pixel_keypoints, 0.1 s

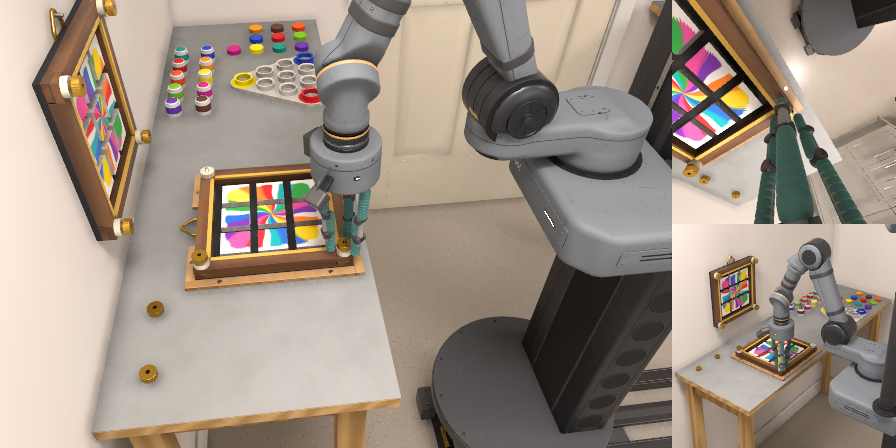R 14 26 907, 0 72 69, 96 -20 20, 31. Camera 700, 0 -72 -69

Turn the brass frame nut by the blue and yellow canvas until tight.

R508438501497535492518511509
